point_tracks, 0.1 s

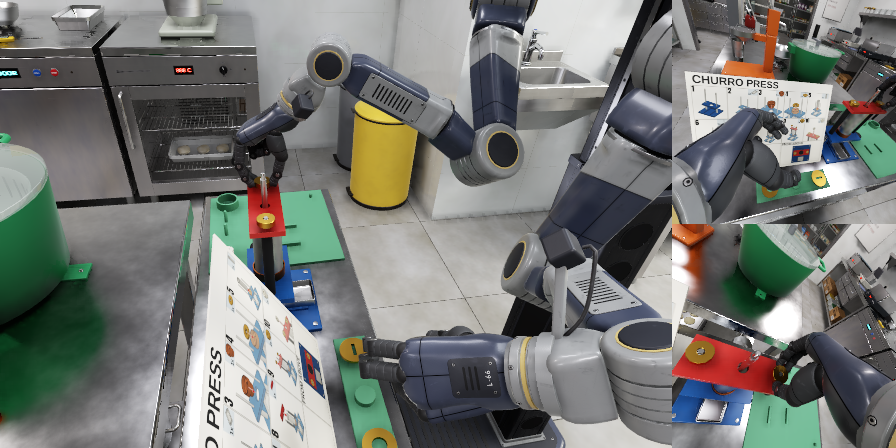R -130 -80 765, -3 81 58, -100 -7 4, 21, tips 15 29 124, 24 65 125, 7 64 124, -10 41 58, -21 40 53. L 77 135 486, -23 11 97, 96 -13 24, 59, tips 15 -9 124, 23 -84 125, 6 -84 125, -10 -41 66, -21 -39 60. Base. Camera 643, 4 -81 -59
0: (256.5, 112.8, 0.695)
1: (272.9, 178.7, 0.764)
2: (250.1, 177.2, 0.766)
3: (0.015, 0.029, 0.124)
4: (0.024, 0.065, 0.125)
5: (0.007, 0.064, 0.124)
6: (-0.010, 0.041, 0.058)
7: (-0.021, 0.040, 0.053)
10: (456.4, 364.5, 0.370)
11: (435.1, 336.0, 0.496)
12: (369.9, 350.0, 0.477)
13: (0.015, -0.009, 0.124)
14: (0.023, -0.084, 0.125)
15: (0.006, -0.084, 0.125)
16: (-0.010, -0.041, 0.066)
17: (-0.021, -0.039, 0.060)
base: (0.000, 0.000, 0.000)

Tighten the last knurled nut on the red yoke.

0: (256.3, 112.5, 0.695)
1: (266.7, 179.5, 0.760)
2: (255.0, 175.5, 0.770)
3: (0.018, 0.048, 0.118)
4: (0.022, 0.057, 0.122)
5: (0.006, 0.058, 0.121)
6: (-0.010, 0.041, 0.057)
7: (-0.021, 0.041, 0.051)
10: (455.7, 364.7, 0.370)
11: (434.6, 336.2, 0.496)
12: (369.6, 350.1, 0.477)
13: (0.015, -0.008, 0.124)
16: (-0.010, -0.041, 0.065)
